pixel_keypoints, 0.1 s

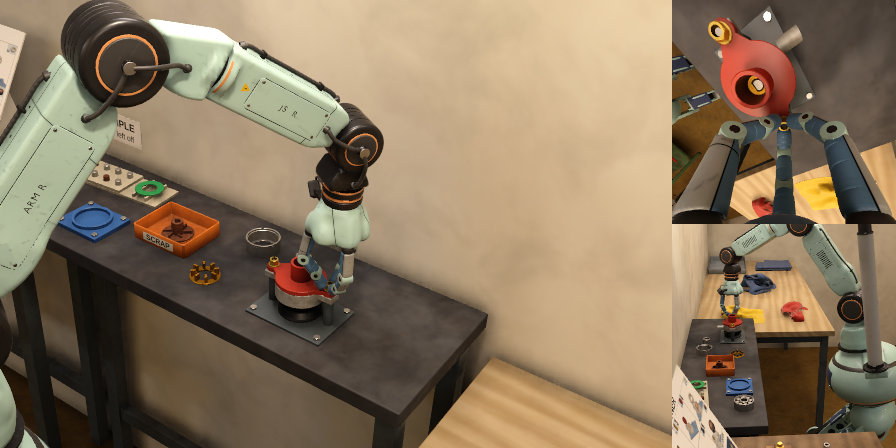R -8 89 1311, -11 83 55, 99 14 -2, 7, tips 0 -12 147, 11 6 146, -9 6 146. Base. Camera 855, 5 -85 -53

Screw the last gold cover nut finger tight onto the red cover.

R502488500488581503499589497t500516491i481491488m517488488 B500500500
